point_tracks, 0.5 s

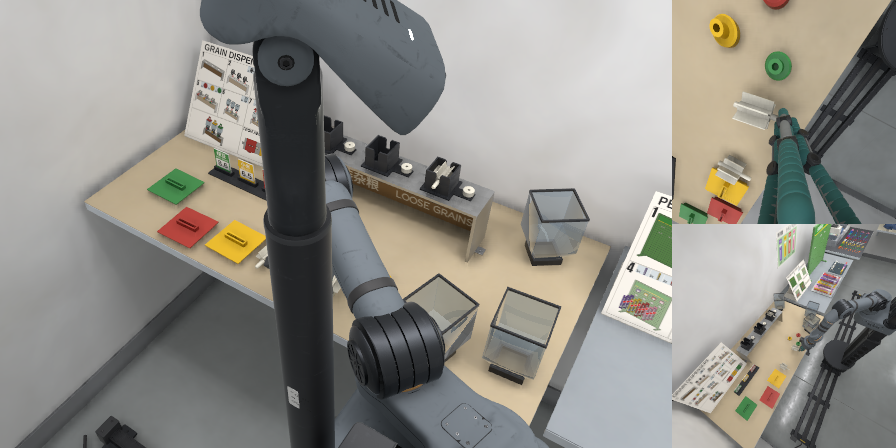R -30 168 1440, 13 52 84, 58 65 -49, 11. Base. Camera 1164, -1 -72 -69
0: (313.7, 271.9, 1.339)
1: (318.1, 291.0, 1.448)
2: (325.6, 300.4, 1.433)
base: (0.000, 0.000, 0.000)

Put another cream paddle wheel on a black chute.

0: (354.8, 241.9, 1.327)
1: (357.9, 265.3, 1.432)
2: (362.8, 271.4, 1.422)
